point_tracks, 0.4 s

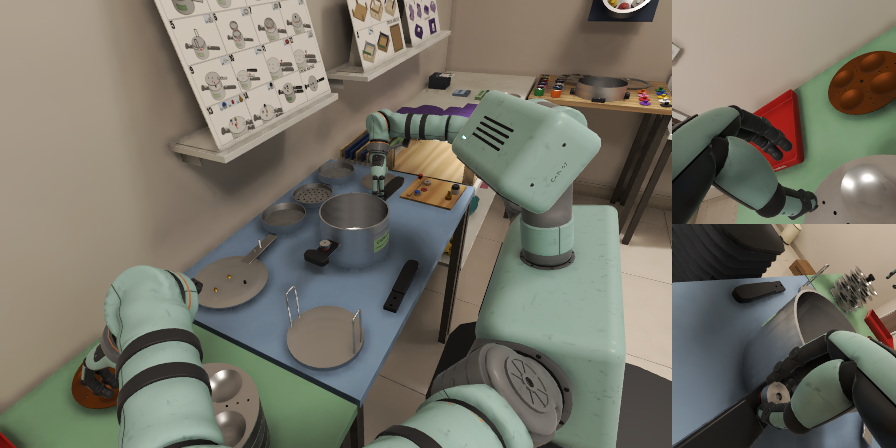R 130 -90 1144, 7 82 56, -26 56 -79, 18, tips 13 22 105, 21 50 106, 5 54 105. L -284 224 534, 5 83 56, 100 0 -9, 44, tips 12 -11 105, 17 -67 105, 3 -68 105. Base. Camera 685, -5 -83 -56
0: (378.7, 155.1, 1.077)
1: (379.9, 189.4, 1.159)
2: (377.8, 195.7, 1.129)
3: (0.013, 0.022, 0.105)
4: (0.021, 0.050, 0.106)
5: (0.005, 0.054, 0.105)
10: (95.3, 326.5, 0.466)
11: (152.0, 386.0, 0.531)
12: (108.1, 384.2, 0.536)
13: (0.012, -0.011, 0.105)
14: (0.017, -0.067, 0.105)
15: (0.003, -0.068, 0.105)
base: (0.000, 0.000, 0.000)

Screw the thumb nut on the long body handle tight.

0: (379.6, 154.2, 1.077)
1: (380.3, 190.0, 1.153)
2: (377.6, 193.6, 1.136)
3: (0.015, 0.033, 0.102)
4: (0.019, 0.044, 0.103)
5: (0.005, 0.046, 0.103)
10: (95.8, 325.8, 0.467)
11: (152.2, 385.4, 0.531)
12: (108.4, 383.6, 0.537)
